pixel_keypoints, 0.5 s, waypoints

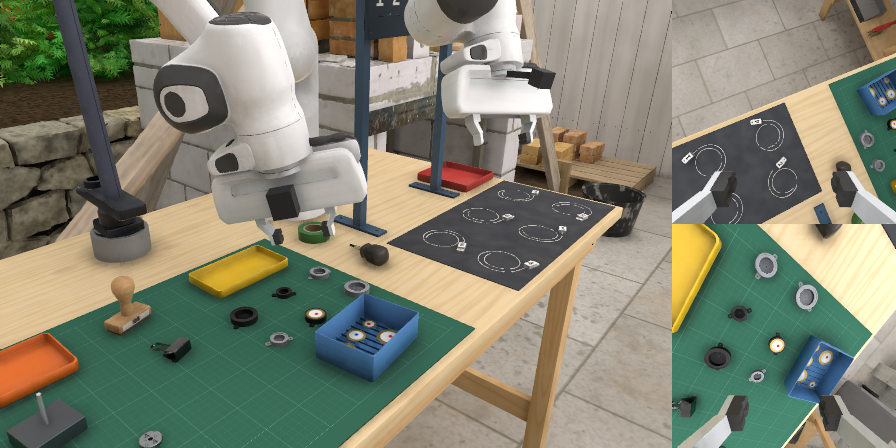R -47 10 758, 23 88 42, 97 -16 -20, 60. L 270 -140 895, 11 99 -5, -90 8 -43, 80. Camera 453, 0 -92 -40

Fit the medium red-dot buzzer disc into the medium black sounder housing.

R438381498436512497491497497 L656261500641370500688369500
